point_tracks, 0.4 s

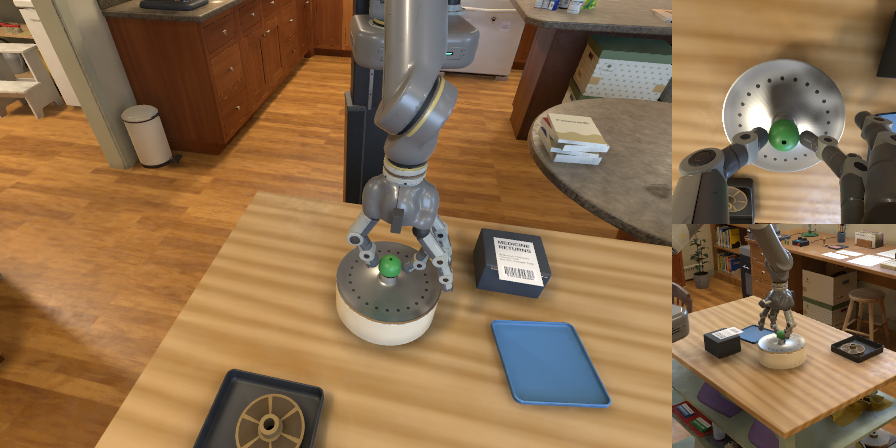R 95 62 634, 0 75 66, 98 14 -15, 38, tips 0 -32 176, 30 94 176, 0 30 178, -30 95 176. Base. Camera 594, 0 -75 -66
0: (398.1, 204.5, 0.555)
1: (373.2, 256.2, 0.638)
2: (406.9, 261.5, 0.629)
3: (0.000, -0.032, 0.176)
4: (0.030, 0.094, 0.176)
5: (0.000, 0.030, 0.178)
6: (-0.030, 0.095, 0.176)
base: (0.000, 0.000, 0.000)

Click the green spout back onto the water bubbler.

0: (401.1, 179.4, 0.537)
1: (361.6, 234.0, 0.624)
2: (423.6, 243.2, 0.608)
3: (0.000, -0.056, 0.176)
4: (0.030, 0.119, 0.161)
5: (0.000, 0.053, 0.178)
6: (-0.030, 0.119, 0.161)
